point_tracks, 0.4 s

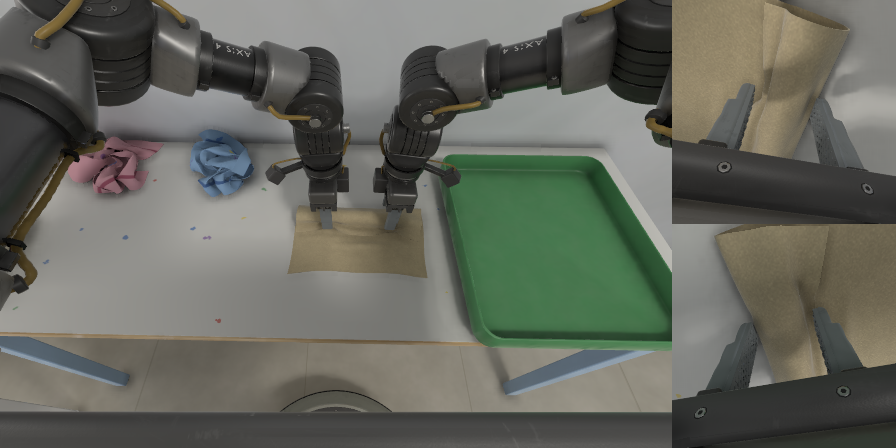R 110 -23 668, -5 57 82, -2 82 -57, 50. L -17 -25 669, 4 57 82, 2 -82 57, 50. Base. Head 0 55. Camera 570, 0 -57 -82
0: (400.6, 170.7, 0.570)
1: (387.0, 198.5, 0.688)
2: (389.5, 225.7, 0.648)
10: (322.2, 169.6, 0.571)
11: (327.3, 197.6, 0.689)
12: (326.1, 224.9, 0.649)
base: (0.000, 0.000, 0.000)
head: (0.001, 0.959)

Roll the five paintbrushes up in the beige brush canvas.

0: (402.6, 161.9, 0.552)
1: (388.8, 191.5, 0.671)
2: (391.5, 220.2, 0.629)
10: (322.0, 160.7, 0.553)
11: (326.7, 191.0, 0.672)
12: (325.4, 218.6, 0.631)
